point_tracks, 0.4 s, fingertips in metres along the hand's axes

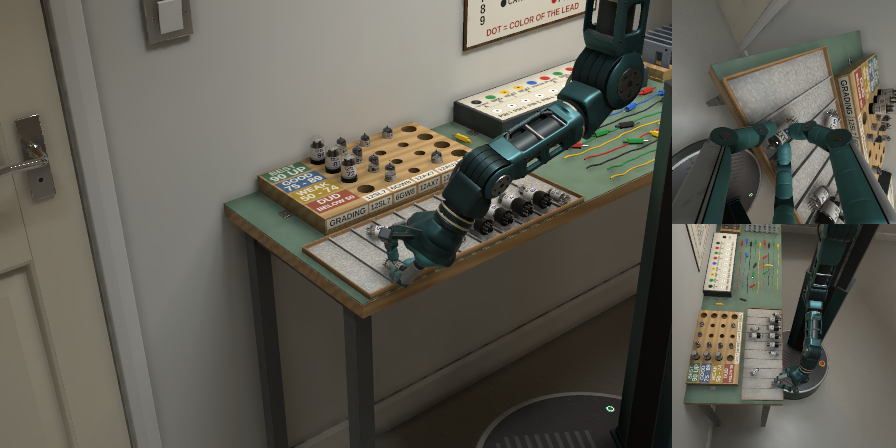R 107 65 1558, -42 38 83, 33 -79 53, 18, tips 0 -19 152, 12 7 150, -16 9 152. Base. Camera 859, -4 -87 -49
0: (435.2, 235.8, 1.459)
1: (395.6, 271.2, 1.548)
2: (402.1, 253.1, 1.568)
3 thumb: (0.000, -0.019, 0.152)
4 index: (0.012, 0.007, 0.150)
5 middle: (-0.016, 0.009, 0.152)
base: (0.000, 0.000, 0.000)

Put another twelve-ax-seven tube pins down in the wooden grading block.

0: (435.3, 224.9, 1.449)
1: (397.1, 257.0, 1.543)
2: (400.6, 247.4, 1.554)
3 thumb: (0.000, -0.013, 0.151)
4 index: (0.008, 0.005, 0.150)
5 middle: (-0.009, 0.005, 0.149)
